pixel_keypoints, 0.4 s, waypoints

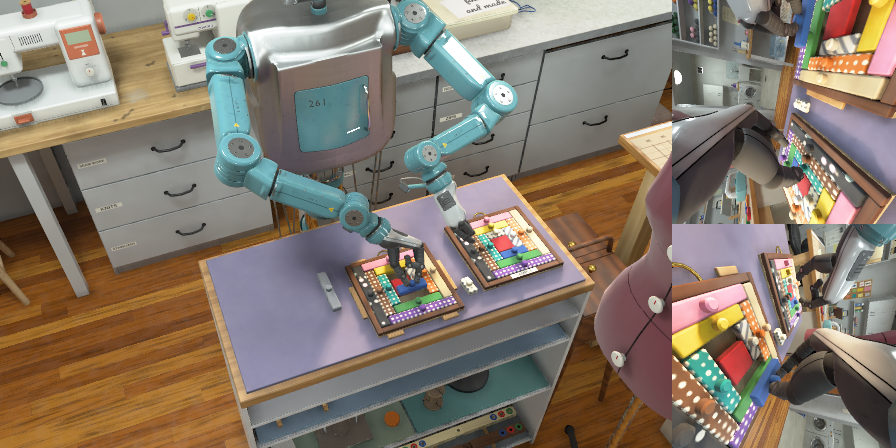R 177 129 1560, 21 96 21, 94 -26 22, 3, tips 15 34 124, 16 58 126, 7 45 63. L 326 18 1652, 59 49 64, -17 -70 69, 23, tips 15 -21 124, 15 -73 126, 7 -44 74. Base. Camera 1293, -3 -70 -71

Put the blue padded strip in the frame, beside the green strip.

R566515509574589509580586509t501513496i502487496m500500500 L607473500627499501633521498t500500500i500500500m500500500 B500500500
